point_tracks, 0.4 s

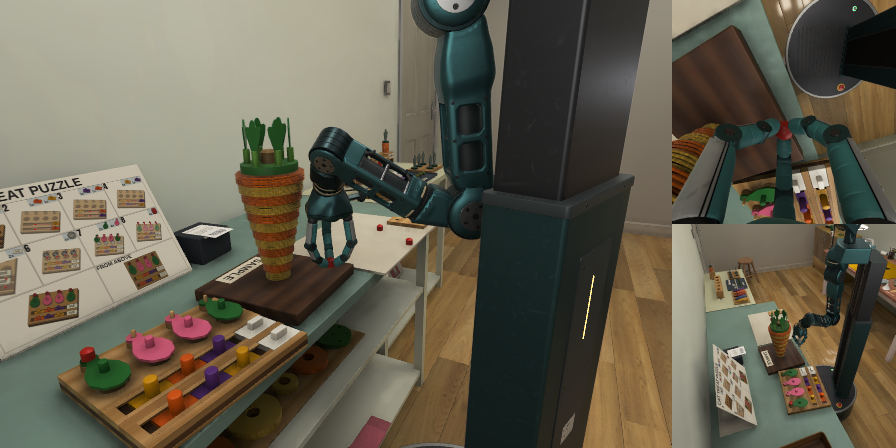R -11 72 859, 3 95 31, 15 30 -94, 13, tips 0 -14 151, 12 7 151, -13 8 152. Base. Camera 1185, -3 -95 -30
0: (327.4, 201.8, 0.821)
1: (328.4, 255.0, 0.874)
2: (330.6, 261.0, 0.843)
3: (0.000, -0.014, 0.151)
4: (0.012, 0.007, 0.151)
5: (-0.013, 0.008, 0.152)
base: (0.000, 0.000, 0.000)

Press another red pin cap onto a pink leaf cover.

0: (289.2, 215.3, 0.745)
1: (290.5, 273.4, 0.795)
2: (296.5, 279.8, 0.767)
3: (0.000, 0.008, 0.138)
4: (-0.016, -0.009, 0.130)
5: (0.016, -0.009, 0.129)
